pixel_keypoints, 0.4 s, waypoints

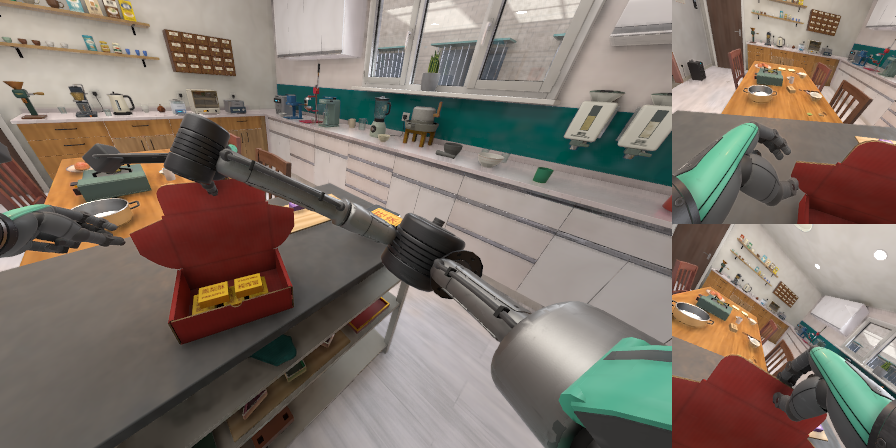R -255 -79 465, -25 49 84, -30 -86 41, 2, tips 15 36 124, 24 52 126, 6 54 125, -10 40 65, -22 39 59. L -415 20 411, 37 31 88, 82 35 -46, 35, tips 15 -22 125, 23 -72 125, 6 -72 125, -10 -40 66, -21 -39 59. Base. Head -25 25. Camera 463, 6 -85 -53

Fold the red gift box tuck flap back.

R362382479377450494377441486t501511496i498494498m500496498r500500495l501501496 L165480500281524497270506503t500500500i500500500m501500500r500500499l500500500 B500500500
